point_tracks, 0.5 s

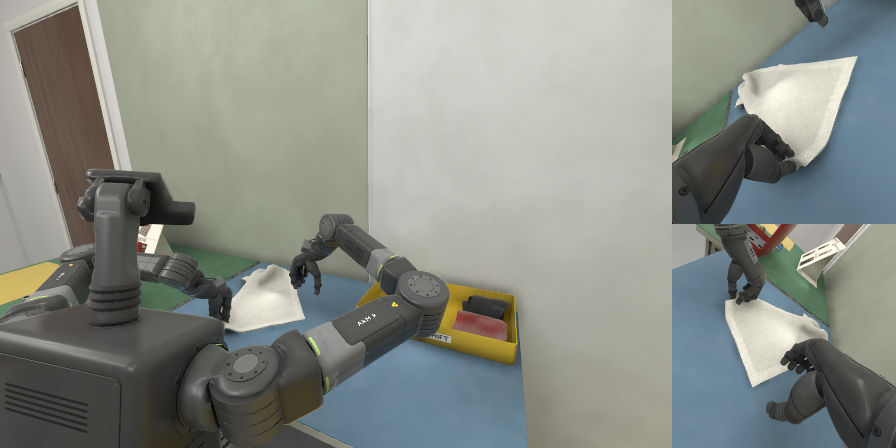R -86 185 905, 3 96 27, -82 -13 56, 60, tips 15 9 124, 21 84 126, 4 84 125, -13 85 122, -28 87 109. L -324 276 889, 3 96 26, -34 26 -91, 3, tips 16 -33 126, 22 -51 126, 3 -53 126, -12 -48 122, -27 -49 109. Base. Camera 523, -3 -96 -27
0: (303.2, 247.6, 0.872)
1: (316.4, 289.6, 0.882)
2: (295.5, 282.9, 0.927)
3: (0.015, 0.009, 0.124)
4: (0.021, 0.084, 0.126)
5: (0.004, 0.084, 0.125)
6: (-0.013, 0.085, 0.122)
7: (-0.028, 0.087, 0.109)
10: (216.8, 280.9, 0.857)
11: (219.3, 321.3, 0.878)
12: (224.8, 316.9, 0.899)
13: (0.016, -0.033, 0.126)
14: (0.022, -0.051, 0.126)
15: (0.003, -0.053, 0.126)
16: (-0.012, -0.048, 0.122)
17: (-0.027, -0.049, 0.109)
base: (0.000, 0.000, 0.000)

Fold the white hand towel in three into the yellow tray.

0: (303.4, 247.5, 0.872)
1: (316.6, 289.6, 0.882)
2: (295.7, 282.8, 0.927)
4: (0.021, 0.085, 0.126)
10: (217.2, 280.9, 0.857)
11: (220.1, 321.0, 0.880)
12: (224.8, 317.2, 0.898)
13: (0.016, -0.049, 0.121)
14: (0.020, -0.043, 0.123)
15: (0.004, -0.049, 0.124)
16: (-0.012, -0.047, 0.122)
